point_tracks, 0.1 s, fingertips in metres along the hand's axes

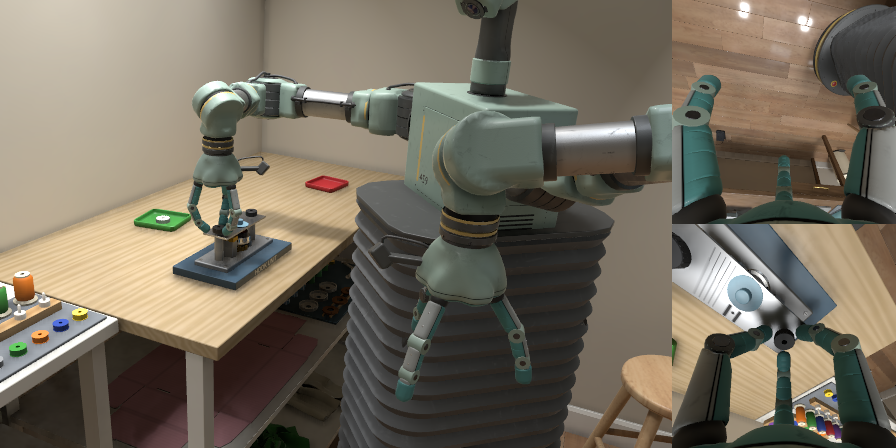R -236 1 1226, -6 93 35, -18 34 -92, 32, tips 0 -24 147, 21 12 147, -21 12 147. L 128 154 694, -6 93 35, -29 -36 89, 142, tips 0 82 147, 71 -41 147, -71 -41 147. Base. Camera 555, 6 -93 -35
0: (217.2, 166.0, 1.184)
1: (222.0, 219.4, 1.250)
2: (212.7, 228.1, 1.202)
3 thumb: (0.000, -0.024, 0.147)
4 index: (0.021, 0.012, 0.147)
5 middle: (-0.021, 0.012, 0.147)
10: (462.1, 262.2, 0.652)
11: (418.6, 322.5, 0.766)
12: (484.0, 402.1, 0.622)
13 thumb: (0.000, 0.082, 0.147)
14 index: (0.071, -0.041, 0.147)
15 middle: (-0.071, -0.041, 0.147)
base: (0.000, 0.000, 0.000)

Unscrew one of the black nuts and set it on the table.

0: (217.1, 166.2, 1.183)
1: (221.3, 222.1, 1.236)
2: (213.6, 225.7, 1.215)
3 thumb: (0.000, -0.012, 0.147)
4 index: (0.010, 0.006, 0.147)
5 middle: (-0.010, 0.006, 0.147)
10: (462.0, 262.0, 0.652)
11: (418.6, 322.4, 0.766)
12: (483.9, 402.0, 0.622)
